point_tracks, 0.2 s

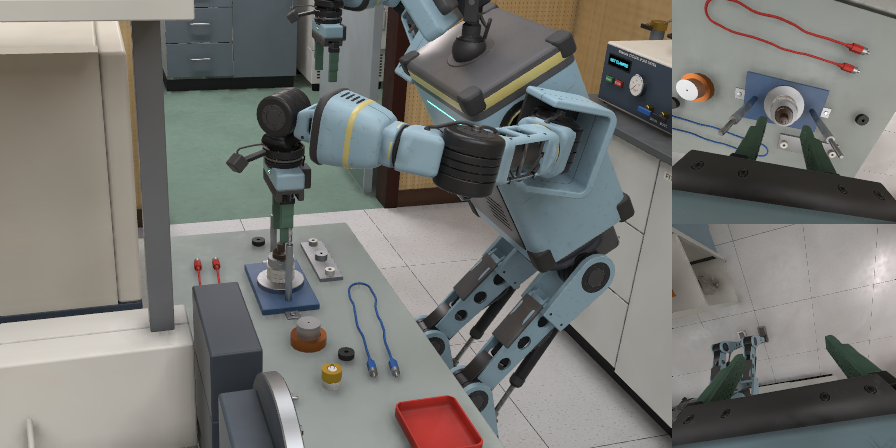R -26 -382 2037, -4 91 41, -30 -41 86, 110. L -93 8 1409, -5 91 41, -27 -41 87, 47. Base. Camera 716, 4 -91 -42
0: (326.6, 21.3, 1.987)
1: (332.4, 76.4, 1.981)
2: (317.5, 63.6, 2.093)
10: (282.6, 162.0, 1.360)
11: (277.2, 219.6, 1.438)
12: (285.6, 235.6, 1.380)
base: (0.000, 0.000, 0.000)

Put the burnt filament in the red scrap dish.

0: (326.5, 21.3, 1.987)
1: (332.3, 76.5, 1.981)
2: (317.4, 63.7, 2.093)
10: (282.5, 168.8, 1.365)
11: (277.4, 226.4, 1.441)
12: (285.1, 241.2, 1.388)
